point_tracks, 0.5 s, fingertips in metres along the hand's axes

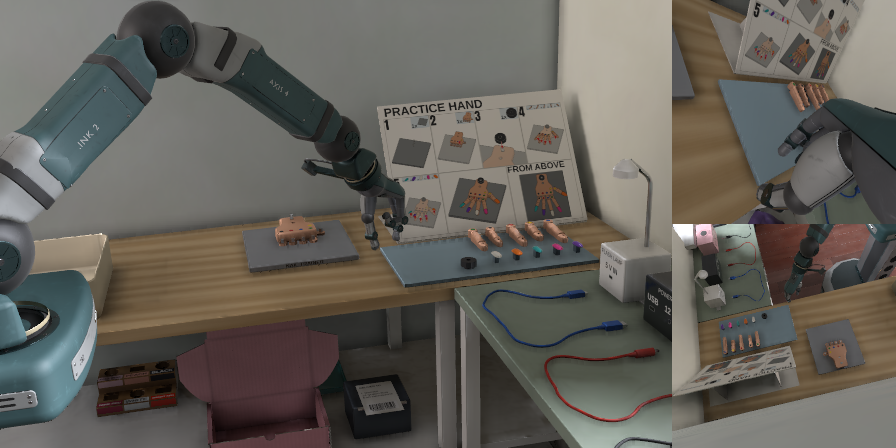R 90 25 1440, 7 95 32, 73 -27 63, 23, tips 15 20 124, 16 73 125, 6 43 74. Base. Camera 591, -6 -94 -32
0: (381.3, 172.3, 1.402)
1: (376.4, 240.2, 1.426)
2: (393.2, 233.5, 1.454)
3 thumb: (0.015, 0.020, 0.124)
4 index: (0.016, 0.073, 0.125)
5 middle: (0.006, 0.043, 0.074)
base: (0.000, 0.000, 0.000)

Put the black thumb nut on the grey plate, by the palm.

0: (381.6, 172.1, 1.402)
1: (376.6, 240.1, 1.426)
2: (393.5, 233.4, 1.454)
4 index: (0.016, 0.074, 0.125)
5 middle: (0.006, 0.043, 0.075)
base: (0.025, 0.000, 0.011)
